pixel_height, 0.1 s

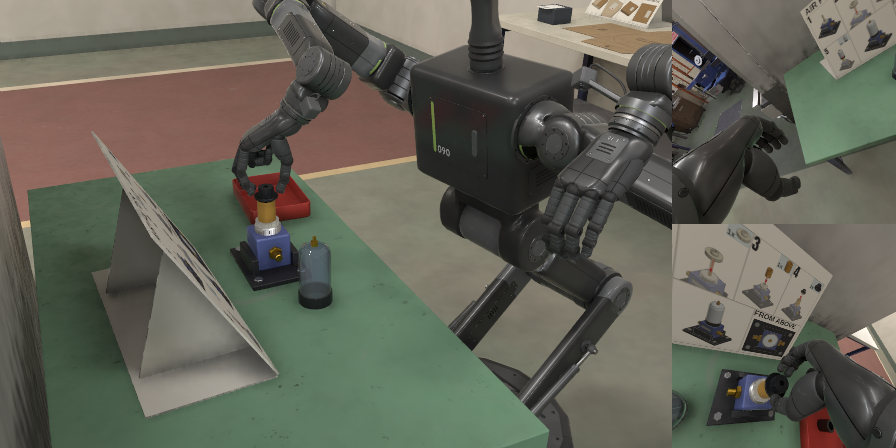R -124 492 1113, 0 100 1, -100 0 0, 34, tips 15 22 124, 24 71 125, 6 71 125, -10 40 64, -22 40 57. L 297 410 768, 0 100 0, 82 0 57, 52, tips 15 -13 124, 21 -80 125, 4 -80 125, -12 -81 122, -28 -83 109. Base. Camera 652, 0 45 89, 100 0 0

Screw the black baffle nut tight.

R265185160499437500500t500499500i500500500m500500500r500500501l500500502 L574237242500500500501t501500500i500500500m500500500r500501500
